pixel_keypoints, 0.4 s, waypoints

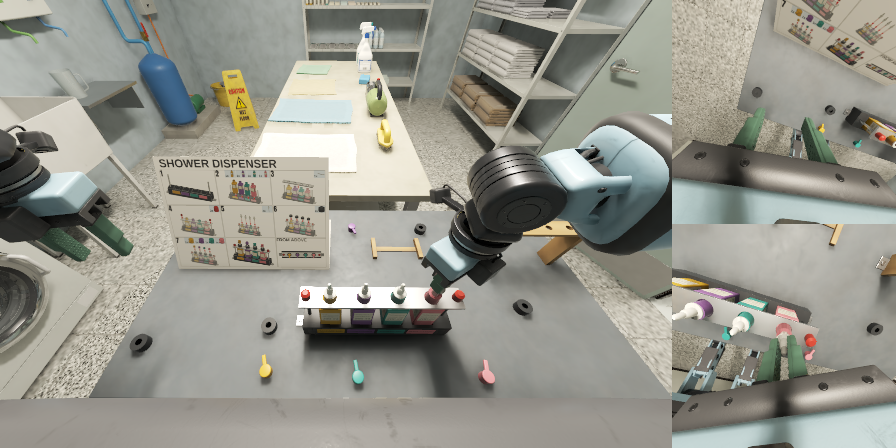R 186 103 393, 1 67 74, 87 -37 33, 11. L -357 39 340, 1 66 75, 99 -12 10, 52. Base. Head 0 48. Camera 1334, 0 -67 -74

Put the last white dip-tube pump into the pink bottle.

R629535544596598537605588532 L181444501
